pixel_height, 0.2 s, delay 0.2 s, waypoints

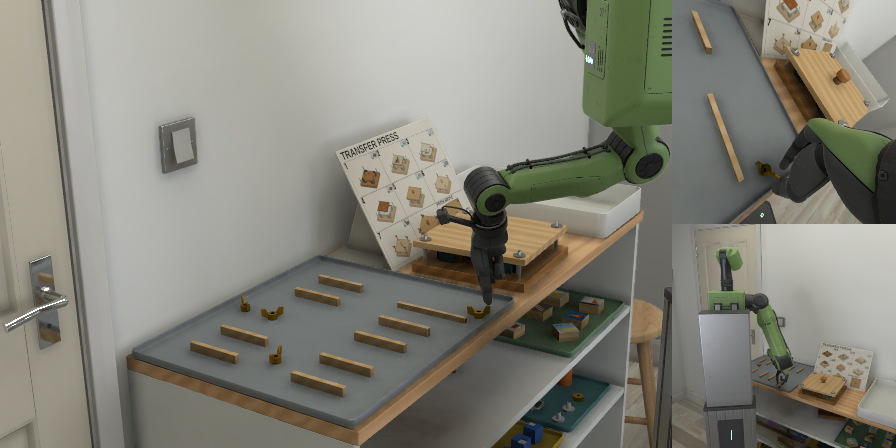R 262 721 1738, 8 95 -29, 9 28 96, 7, tips 15 31 125, 15 62 125, 6 44 74, -10 40 66. Base. Camera 766, -1 31 95, 100 2 0

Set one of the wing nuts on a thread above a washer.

R486305026498501501500t500500500i500501500m500500500r500500500 B500500500
